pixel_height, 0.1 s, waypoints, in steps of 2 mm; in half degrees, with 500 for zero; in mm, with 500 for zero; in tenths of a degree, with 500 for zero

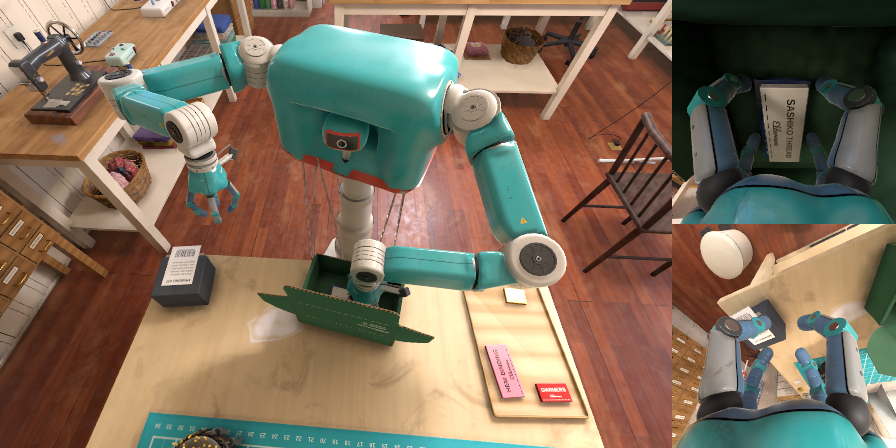R -290 560 446, -8 98 -15, 33 -12 -94, 43, tips 0 -28 123, 28 0 123, 0 28 123, -28 0 123. L 54 760 301, 0 100 1, 51 1 -86, 89, tips 0 51 123, 51 0 123, 0 -52 123, -50 0 123. Base. Camera 1683, -2 81 58, 100 2 0

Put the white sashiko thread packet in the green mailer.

R216209562501500500499t500501500i500500500m500500500r500500500 L362300462501500500497t500499500i498500500m500502500r500500500 B500500500
